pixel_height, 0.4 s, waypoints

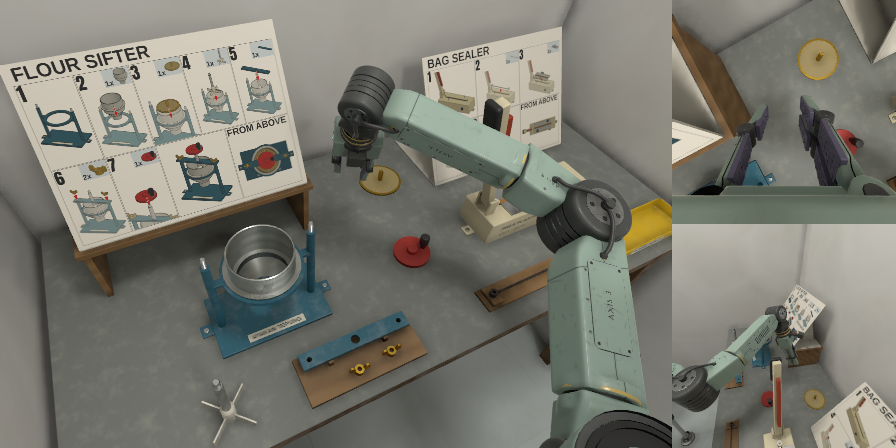R 57 596 663, -2 91 41, 100 3 -3, 40. Base. Camera 756, 3 76 65, 100 -4 0

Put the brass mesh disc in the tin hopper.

R373147114474524501500 B500500500
